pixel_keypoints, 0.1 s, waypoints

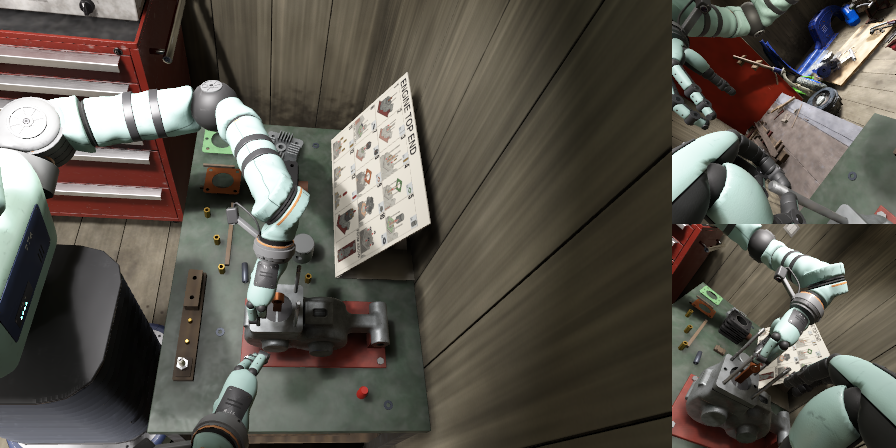R -132 239 678, -6 34 94, 37 -87 33, 81, tips 13 -10 103, 18 89 104, 3 90 105. L -131 143 812, -14 55 83, 11 -82 56, 0, tips 15 -32 90, 16 -47 92, 5 -37 54. Base. Camera 1797, 13 -51 -85

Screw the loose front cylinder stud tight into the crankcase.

R393746500390801499422697500t500500500i500500500 L423577498425617498418630499t503482488i503516488m500500500 B500500500
